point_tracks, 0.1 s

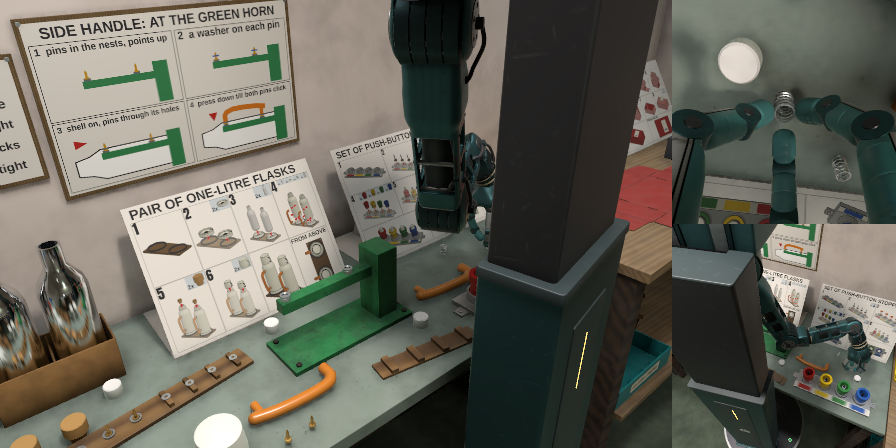R 368 32 1262, 6 89 45, -95 18 -24, 17, tips 0 -17 152, 16 9 153, -13 8 151. Base. Camera 1391, -5 -90 -44
0: (489.9, 190.9, 1.208)
1: (492.8, 234.8, 1.266)
2: (479.3, 237.7, 1.257)
3: (0.000, -0.017, 0.152)
4: (0.016, 0.009, 0.153)
5: (-0.013, 0.008, 0.151)
base: (0.000, 0.000, 0.000)

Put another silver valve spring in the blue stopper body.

0: (504.3, 178.1, 1.182)
1: (506.0, 223.7, 1.239)
2: (493.3, 226.3, 1.231)
3: (0.000, -0.016, 0.152)
4: (0.013, 0.007, 0.152)
